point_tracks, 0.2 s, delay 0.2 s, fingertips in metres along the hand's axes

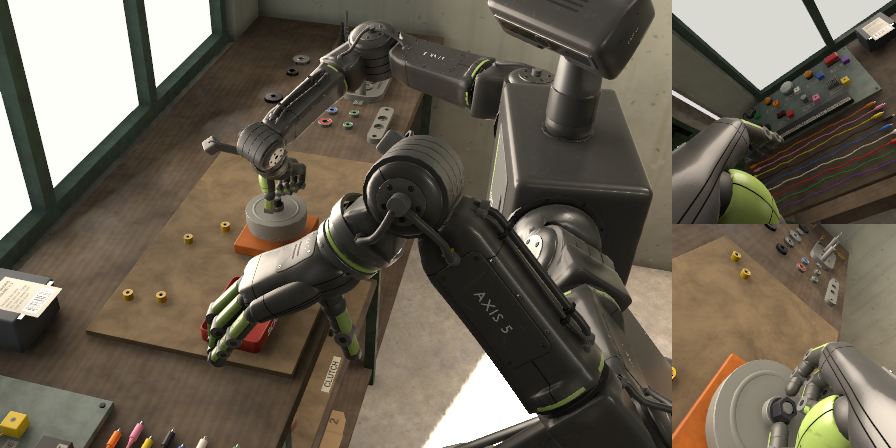R -116 -40 1524, -1 80 60, 26 -58 77, 16, tips 17 25 106, 17 68 107, 6 44 74, -10 40 66, -22 39 60. L -44 111 725, -1 80 59, 99 8 -9, 96, tips 15 12 123, 21 -106 124, 4 -106 125, -13 -107 122, -28 -104 102. Base. Camera 976, 1 -81 -59
0: (273.2, 150.4, 1.452)
1: (272.8, 207.9, 1.510)
2: (278.6, 197.8, 1.537)
3 thumb: (0.017, 0.025, 0.106)
4 index: (0.017, 0.068, 0.107)
5 middle: (0.006, 0.044, 0.074)
6 ring: (-0.010, 0.040, 0.066)
7 little: (-0.022, 0.039, 0.060)
10: (283.9, 239.8, 0.654)
11: (349.5, 347.4, 0.720)
12: (226.8, 335.8, 0.731)
13 thumb: (0.015, 0.012, 0.123)
14 index: (0.021, -0.106, 0.124)
15 middle: (0.004, -0.106, 0.125)
16 ring: (-0.013, -0.107, 0.122)
17 little: (-0.028, -0.104, 0.102)
base: (0.000, 0.000, 0.000)

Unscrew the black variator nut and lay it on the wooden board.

0: (273.2, 150.2, 1.451)
1: (273.4, 206.7, 1.512)
2: (278.0, 198.7, 1.534)
3 thumb: (0.017, 0.030, 0.106)
4 index: (0.017, 0.063, 0.107)
6 ring: (-0.010, 0.040, 0.067)
7 little: (-0.021, 0.039, 0.060)
10: (284.6, 239.2, 0.654)
11: (350.1, 346.9, 0.720)
12: (227.4, 335.3, 0.731)
